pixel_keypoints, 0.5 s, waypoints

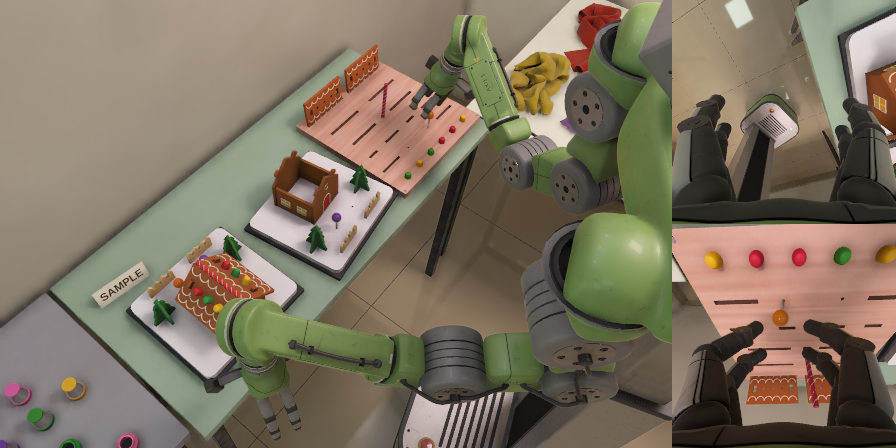R 233 -306 1447, -21 40 89, -64 63 -44, 44, tips 18 -30 147, 18 30 146, -18 30 147, -18 -30 146. L -114 282 974, 0 56 83, -43 -75 51, 126, tips 18 74 147, 18 -74 147, -18 -74 147, -18 74 147. Base. Camera 1100, 0 -56 -83

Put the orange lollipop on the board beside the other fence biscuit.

R604276521592320513584332518t500513500i500488500m500488500r500512500 L425706500 B500500500
